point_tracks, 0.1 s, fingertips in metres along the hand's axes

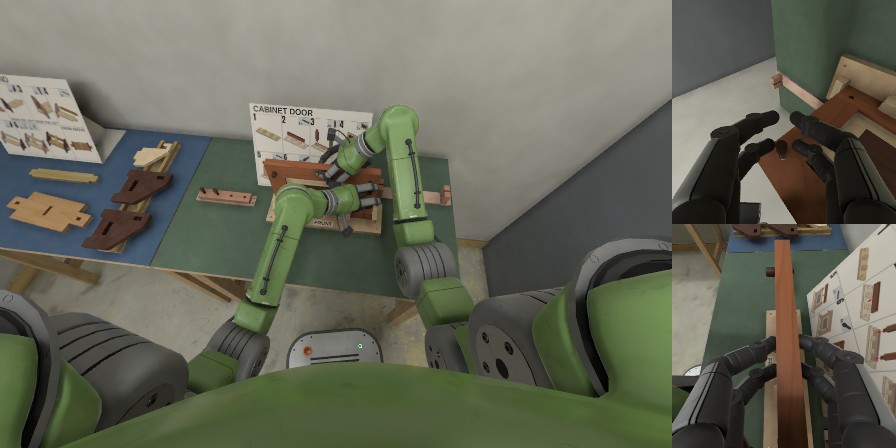R -32 -145 726, -65 27 71, 14 -88 46, 16, tips 18 -12 145, 18 20 147, -18 19 147, -18 -13 145. L 95 -71 707, 73 -13 67, -64 24 73, 11, tips 19 13 146, 18 -13 147, -18 -18 146, -18 18 147. Base. Head -5 62. Camera 815, 0 -47 -88
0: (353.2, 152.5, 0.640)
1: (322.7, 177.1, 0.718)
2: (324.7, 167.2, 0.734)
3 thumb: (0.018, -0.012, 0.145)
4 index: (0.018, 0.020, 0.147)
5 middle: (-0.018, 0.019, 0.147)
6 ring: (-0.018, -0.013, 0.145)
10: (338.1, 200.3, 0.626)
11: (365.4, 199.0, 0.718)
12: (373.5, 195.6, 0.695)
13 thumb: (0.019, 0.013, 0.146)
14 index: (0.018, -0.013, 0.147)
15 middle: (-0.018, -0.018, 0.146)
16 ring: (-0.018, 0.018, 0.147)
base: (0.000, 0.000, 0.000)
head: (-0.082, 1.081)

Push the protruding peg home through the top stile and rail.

0: (353.0, 153.4, 0.643)
1: (323.2, 176.0, 0.724)
2: (324.4, 170.4, 0.734)
3 thumb: (0.018, 0.012, 0.131)
4 index: (0.019, -0.015, 0.131)
5 middle: (-0.018, -0.015, 0.130)
6 ring: (-0.018, 0.018, 0.127)
10: (337.4, 204.9, 0.620)
11: (364.9, 203.0, 0.712)
12: (373.1, 199.6, 0.690)
